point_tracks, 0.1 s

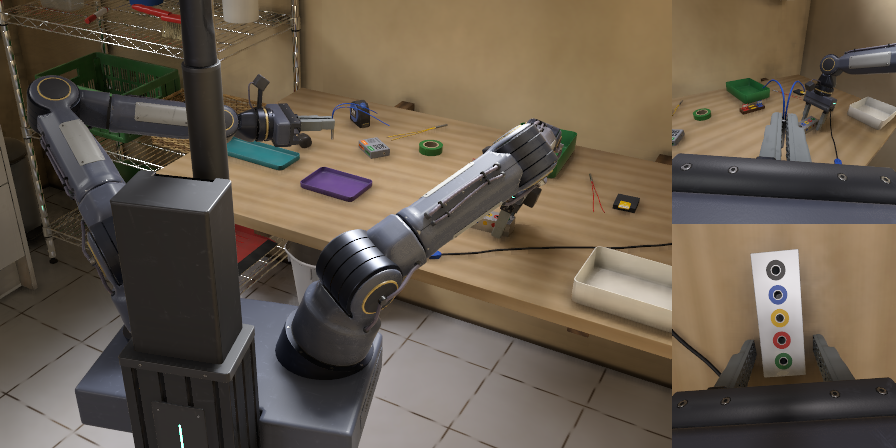R 364 1 1805, -21 78 59, 48 -44 76, 62. L -17 -208 1704, 95 -6 30, 29 48 -83, 5. Base. Camera 1706, -1 -86 -50
0: (521.0, 179.1, 1.735)
1: (495.8, 232.1, 1.774)
2: (507.9, 215.4, 1.836)
10: (269.7, 123.1, 1.668)
11: (328.3, 124.1, 1.693)
12: (325.0, 119.6, 1.714)
base: (0.000, 0.000, 0.000)

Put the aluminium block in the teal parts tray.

0: (521.3, 179.1, 1.734)
1: (499.1, 228.0, 1.789)
2: (505.2, 219.4, 1.821)
10: (269.7, 123.1, 1.668)
11: (328.0, 123.6, 1.695)
12: (325.3, 120.0, 1.712)
